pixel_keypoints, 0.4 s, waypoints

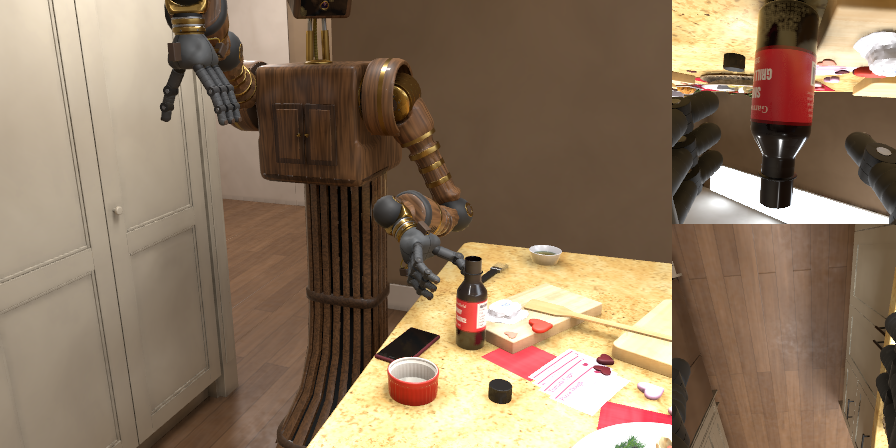R -265 -210 1140, 3 96 29, 91 10 -40, 126, tips 0 -75 145, 23 74 147, 0 74 147, -23 74 147. L 236 116 1241, 48 62 -62, 85 -17 49, 85, tips 0 52 145, 23 -51 147, 0 -51 147, -23 -51 147. Camera 597, -3 -96 -29

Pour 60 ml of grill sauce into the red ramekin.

R355238499331334499393337500 L593554472643604467611619473t500491500i500510500m500510500r500509500
